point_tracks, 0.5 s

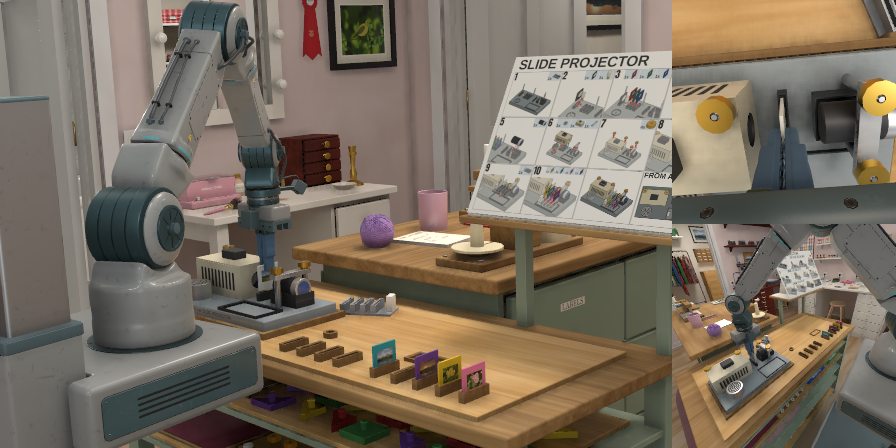R -135 79 1945, 5 98 17, 68 9 -73, 2. Base. Camera 505, -5 -98 -17
0: (262.3, 203.0, 1.925)
1: (262.6, 262.7, 1.953)
2: (269.6, 264.1, 1.937)
base: (0.000, 0.000, 0.000)

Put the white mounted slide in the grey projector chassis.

0: (263.1, 210.1, 1.927)
1: (263.6, 269.7, 1.955)
2: (270.0, 271.0, 1.940)
